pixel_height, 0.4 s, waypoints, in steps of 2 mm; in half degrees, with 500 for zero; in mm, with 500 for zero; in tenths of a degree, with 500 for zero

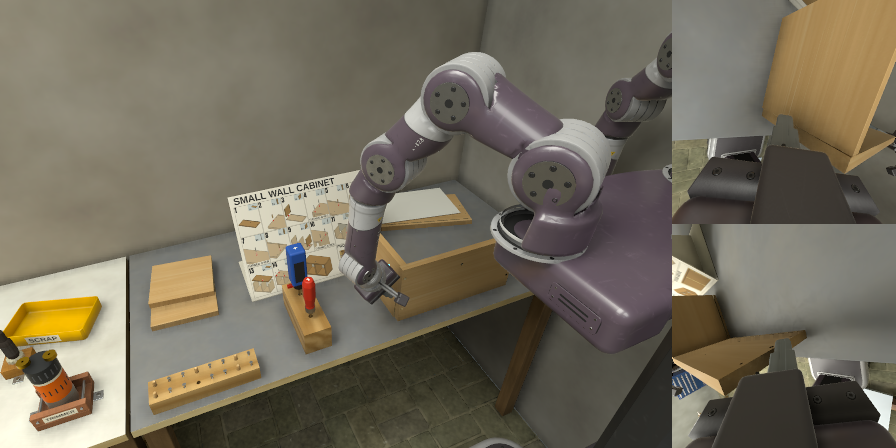R 501 753 930, -61 79 4, 77 58 25, 0. L 124 753 778, 39 79 47, 72 -58 38, 0. Base. Camera 1659, -1 57 82, 100 2 0

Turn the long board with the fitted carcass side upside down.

R512251452500501500500 L390288452500502500500 B500500500
